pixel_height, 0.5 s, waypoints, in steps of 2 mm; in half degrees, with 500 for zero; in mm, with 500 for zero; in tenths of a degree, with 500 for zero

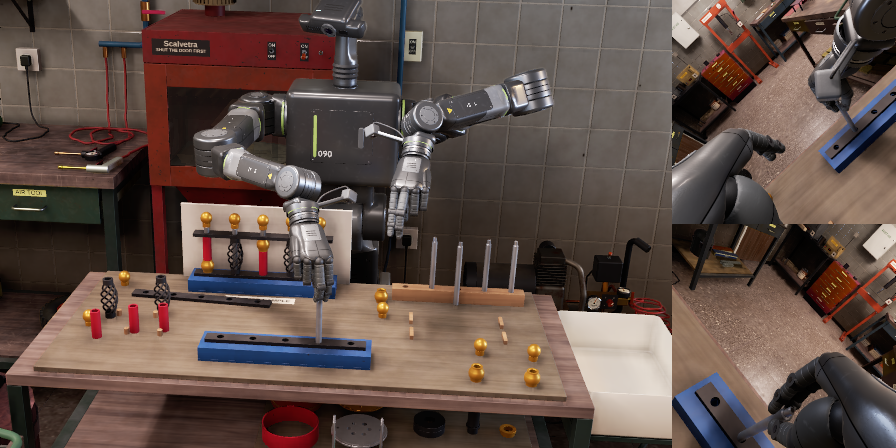R -13 722 1524, 2 100 -9, 27 -9 -96, 3, tips 16 37 124, 24 54 125, 6 55 125, -10 43 56, -22 41 51. L 146 620 1650, -2 100 -8, 24 9 97, 96, tips 15 12 123, 24 -106 124, 6 -106 125, -10 -40 66, -21 -39 60. Base. Camera 1755, 1 35 94, 100 -3 0

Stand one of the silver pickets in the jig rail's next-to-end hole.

R319290520500500500503t500498500i500502500m500502500r500500500l500500500 L414219562500522500470t500478501i500518501m500518500r500500499l500500500 B500500500
